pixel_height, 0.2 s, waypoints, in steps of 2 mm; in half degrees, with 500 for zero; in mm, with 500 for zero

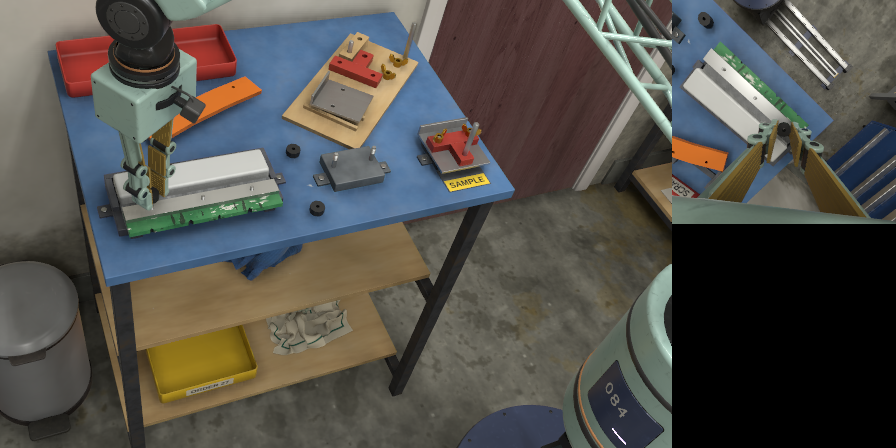R -150 900 785, -1 100 1, -54 0 -84, 24. Camera 1869, 12 76 63, 99 -15 0

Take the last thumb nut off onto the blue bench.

R125147493499583499495
